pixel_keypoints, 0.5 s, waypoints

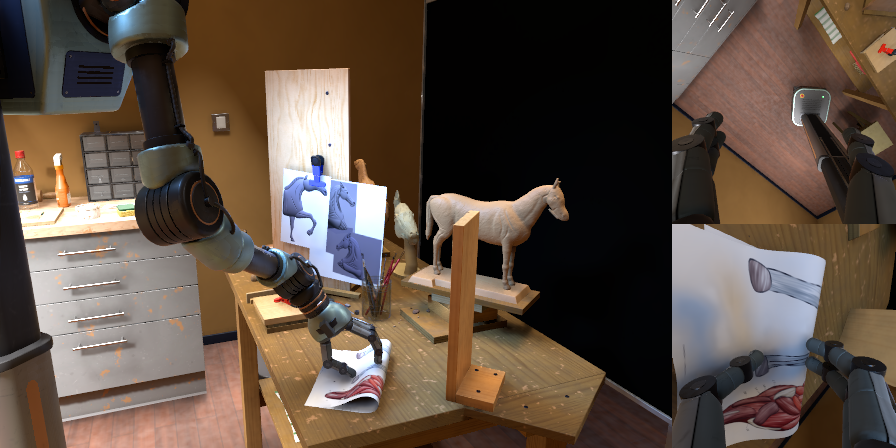R 54 282 1054, 60 78 19, 80 -58 -18, 46, tips 0 -31 144, 12 32 146, -12 31 147. L -687 -341 1247, 1 97 25, 90 10 -42, 126, tips 0 75 145, 12 -74 147, -12 -74 147. Camera 1353, -1 -97 -25

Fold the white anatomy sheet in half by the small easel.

R491643500515720499534702503t500510499i500490499m500490498 L206207500
